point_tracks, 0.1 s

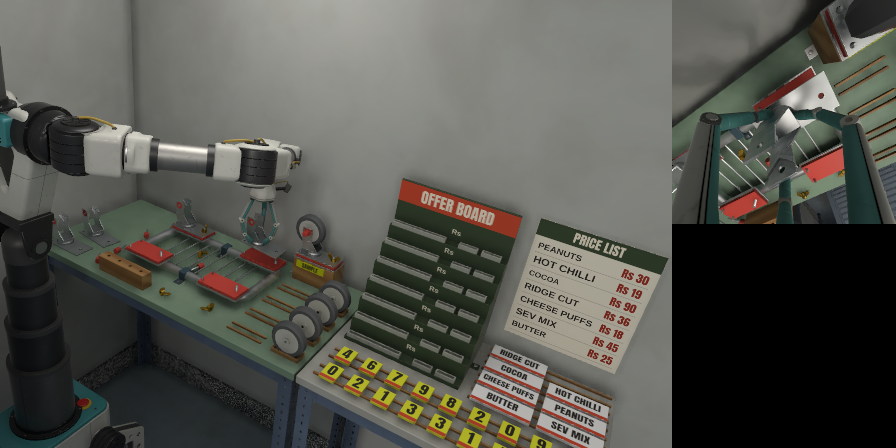R -245 47 1774, -14 89 44, -4 44 -90, 37, tips 0 -24 197, 19 13 198, -22 15 198. Base. Camera 981, 13 -88 -45
0: (261.1, 203.6, 1.721)
1: (259.6, 233.6, 1.799)
2: (256.7, 241.8, 1.748)
3: (0.000, -0.024, 0.197)
4: (0.019, 0.013, 0.198)
5: (-0.022, 0.015, 0.198)
base: (0.000, 0.000, 0.000)

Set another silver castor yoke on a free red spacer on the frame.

0: (260.5, 207.5, 1.727)
1: (258.8, 238.3, 1.798)
2: (256.6, 244.4, 1.761)
3: (0.000, 0.011, 0.183)
4: (-0.026, -0.011, 0.173)
5: (0.022, -0.018, 0.172)
